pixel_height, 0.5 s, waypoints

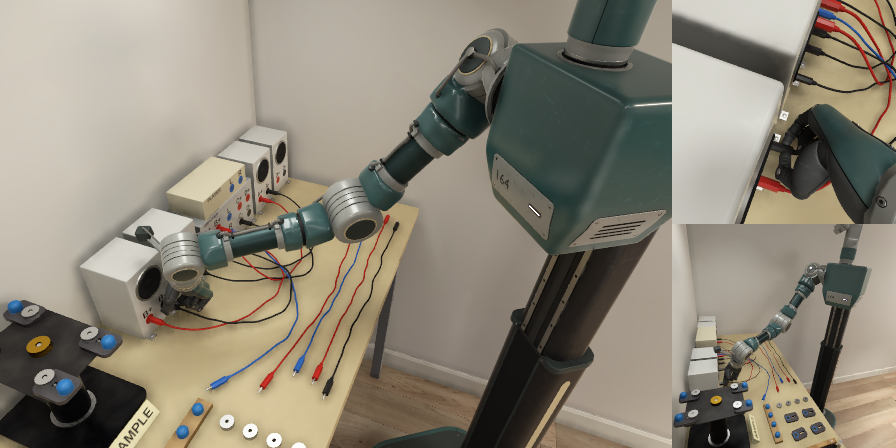R -319 747 661, -48 85 -21, 35 41 84, 0, tips 15 36 105, 18 56 109, 6 45 63, -10 43 56, -22 42 51. Base. Camera 776, 3 60 80, 100 -4 0

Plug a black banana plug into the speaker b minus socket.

R171310029500500501500t500500499i500499500m500500500r500500500l500500500 B500500500
